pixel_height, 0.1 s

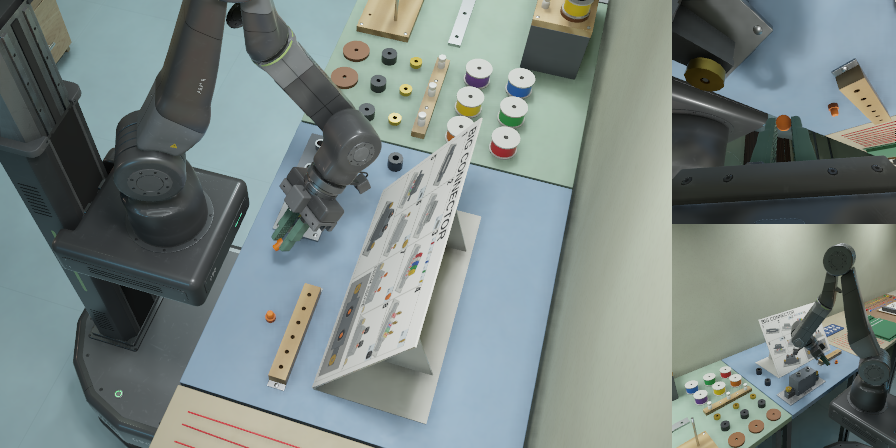R -91 1118 716, -53 77 -34, 54 0 -84, 16. Base. Camera 1188, 0 83 56, 100 0 0

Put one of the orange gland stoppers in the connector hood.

R291204107522489471484 B500500500
